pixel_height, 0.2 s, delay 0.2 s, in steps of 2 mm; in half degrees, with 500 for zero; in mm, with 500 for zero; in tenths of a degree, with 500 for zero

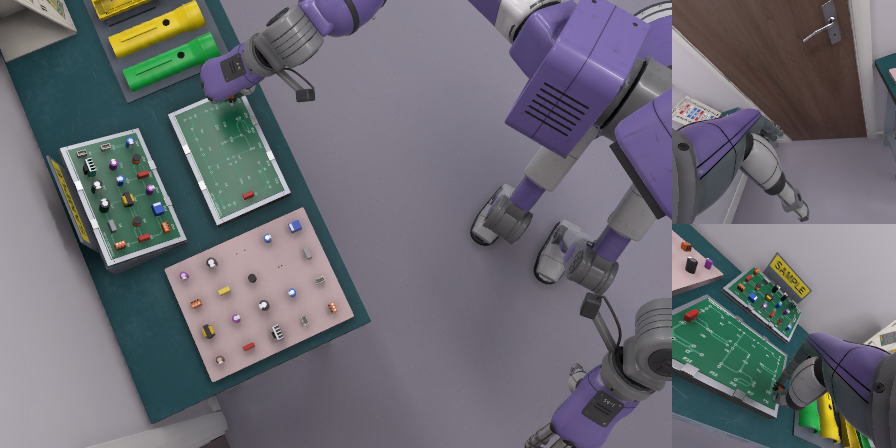R -158 1205 473, -10 98 15, -95 -5 -31, 3, tips 15 31 125, 16 55 126, 6 44 70, -10 41 63. L 311 1028 -33, 0 100 0, 53 0 85, 96, tips 15 12 123, 21 -106 124, 4 -106 125, -13 -107 122. Base. Camera 2048, 2 98 21, 100 -2 0

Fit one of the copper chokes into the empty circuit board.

R228093424500500500497t501505499i501496499m500500500r500500500 L555408510 B500500500
